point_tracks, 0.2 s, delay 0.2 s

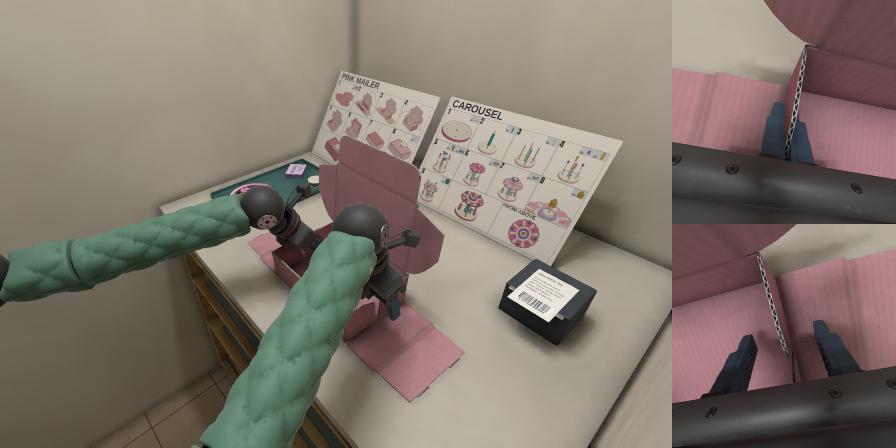R 89 152 721, 24 68 69, 61 45 -66, 59. L -41 52 897, 51 41 76, 61 45 -65, 2. Base. Camera 589, -3 -81 -58
0: (369.6, 264.2, 0.638)
1: (367.1, 290.0, 0.747)
2: (395.4, 314.1, 0.695)
10: (288.2, 224.5, 0.806)
11: (320.9, 246.9, 0.890)
12: (315.5, 242.5, 0.905)
base: (0.000, 0.000, 0.000)

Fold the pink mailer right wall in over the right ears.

0: (367.6, 254.1, 0.617)
1: (365.2, 281.7, 0.726)
2: (394.5, 305.9, 0.675)
10: (287.6, 227.7, 0.810)
11: (320.0, 249.5, 0.894)
12: (315.1, 245.5, 0.907)
